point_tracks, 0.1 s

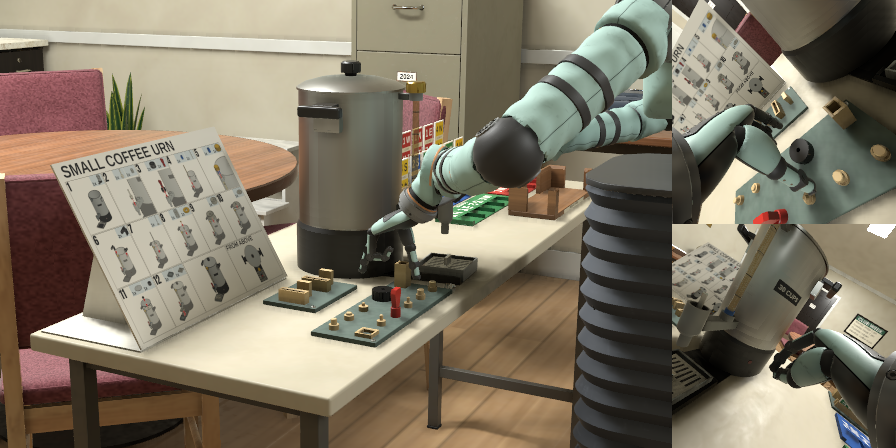R 243 -66 2007, -52 85 6, -84 -52 13, 0, tips 11 38 103, 21 39 102, 2 41 103. L 87 76 1739, 0 97 24, 92 10 -39, 57, tips 13 8 104, 13 -86 105, 5 -37 62. Base. Camera 548, 0 -97 -24
0: (495.9, 134.4, 2.000)
1: (467.1, 191.0, 2.006)
2: (458.1, 185.6, 2.009)
3: (0.011, 0.038, 0.103)
4: (0.021, 0.039, 0.102)
5: (0.002, 0.041, 0.103)
10: (388.6, 198.3, 1.710)
11: (409.6, 271.8, 1.724)
12: (366.1, 266.6, 1.754)
13: (0.013, 0.008, 0.104)
14: (0.013, -0.086, 0.105)
15: (0.005, -0.037, 0.062)
base: (0.000, 0.000, 0.000)

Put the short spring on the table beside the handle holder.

0: (496.0, 134.3, 2.000)
1: (467.3, 191.0, 2.006)
2: (458.3, 185.5, 2.008)
3: (0.011, 0.036, 0.104)
4: (0.021, 0.039, 0.101)
10: (405.2, 195.4, 1.710)
11: (421.1, 268.6, 1.727)
12: (387.4, 264.3, 1.751)
13: (0.013, -0.005, 0.104)
14: (0.013, -0.073, 0.105)
